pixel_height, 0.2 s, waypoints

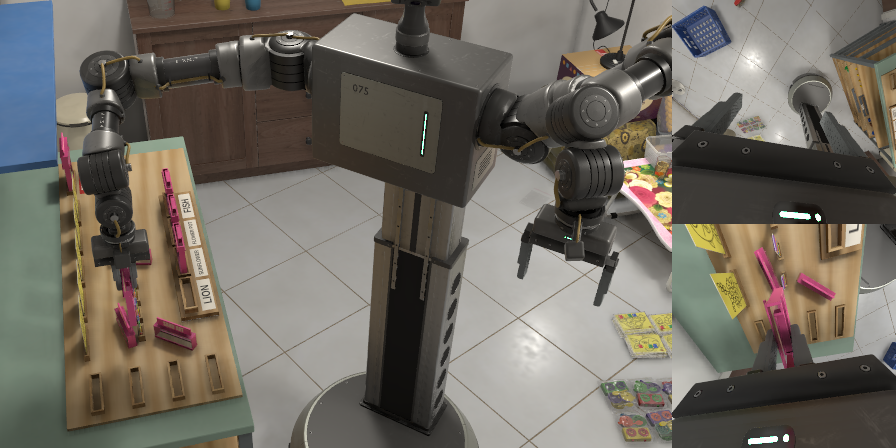R -419 1212 1306, -2 100 0, 96 2 27, 20. L 364 867 948, 0 100 0, -87 0 49, 110. Base. Camera 1439, 1 62 78, 100 -2 0

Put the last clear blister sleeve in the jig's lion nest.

R141270221501500499480 L560282572 B500500500
